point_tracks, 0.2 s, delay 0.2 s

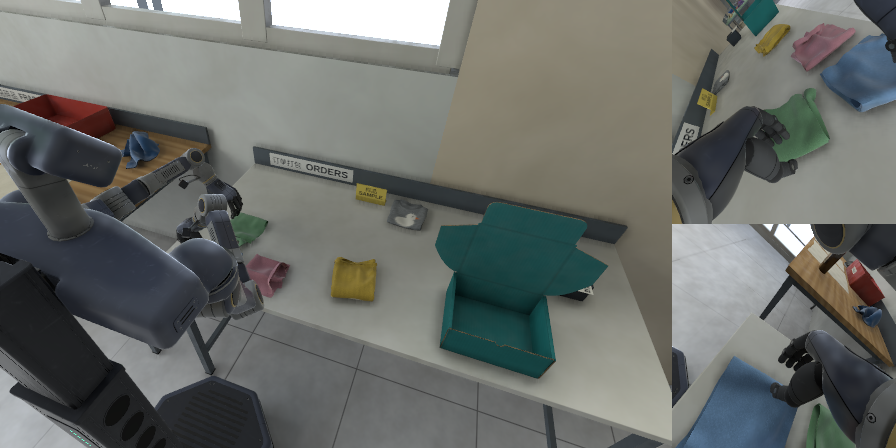R -490 78 1186, -4 75 66, -94 -25 23, 34, tips 15 23 124, 21 71 125, 4 72 125, -13 72 122, -28 74 110. L -420 -40 1333, -3 75 66, -94 -24 23, 34, tips 15 -22 125, 21 -71 126, 4 -71 125, -12 -72 121, -27 -74 109. Base. Camera 923, 4 -75 -66
0: (184.1, 219.4, 1.107)
1: (199.5, 247.8, 1.180)
2: (186.4, 243.6, 1.192)
3: (0.015, 0.023, 0.124)
4: (0.021, 0.071, 0.125)
5: (0.004, 0.072, 0.125)
6: (-0.013, 0.072, 0.122)
7: (-0.028, 0.074, 0.110)
10: (220.9, 187.2, 1.255)
11: (220.6, 210.9, 1.340)
12: (232.6, 214.2, 1.327)
13: (0.015, -0.022, 0.125)
14: (0.021, -0.071, 0.126)
15: (0.004, -0.071, 0.125)
16: (-0.012, -0.072, 0.121)
17: (-0.027, -0.074, 0.109)
base: (0.000, 0.000, 0.000)

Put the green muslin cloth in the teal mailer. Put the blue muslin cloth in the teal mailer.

0: (186.6, 226.7, 1.127)
1: (201.6, 254.1, 1.200)
2: (188.6, 250.1, 1.212)
4: (0.021, 0.072, 0.125)
10: (222.2, 193.2, 1.272)
11: (221.8, 216.3, 1.358)
12: (233.7, 219.6, 1.345)
16: (-0.013, -0.072, 0.121)
17: (-0.028, -0.074, 0.109)
